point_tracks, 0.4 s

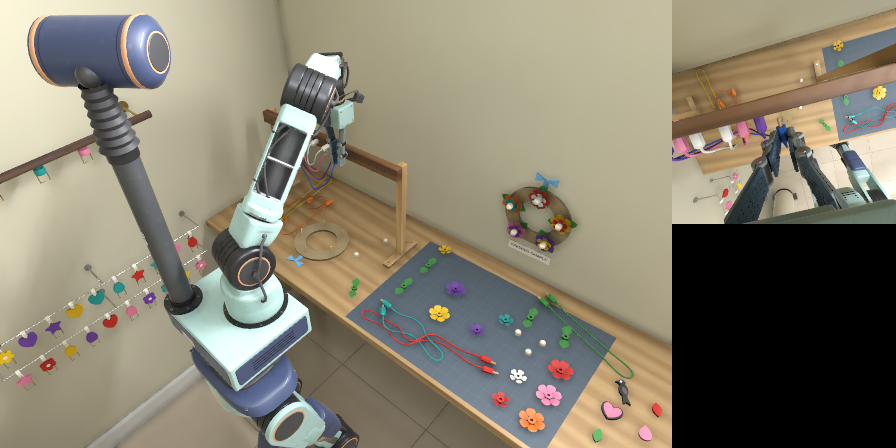R 6 -193 1430, 7 75 65, 72 41 -56, 14. Base. Camera 1123, -7 -76 -65
0: (334.1, 120.6, 1.352)
1: (333.0, 155.1, 1.439)
2: (341.2, 159.0, 1.421)
base: (0.000, 0.000, 0.000)

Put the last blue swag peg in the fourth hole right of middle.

0: (336.4, 119.0, 1.355)
1: (336.7, 154.3, 1.439)
2: (341.7, 156.6, 1.428)
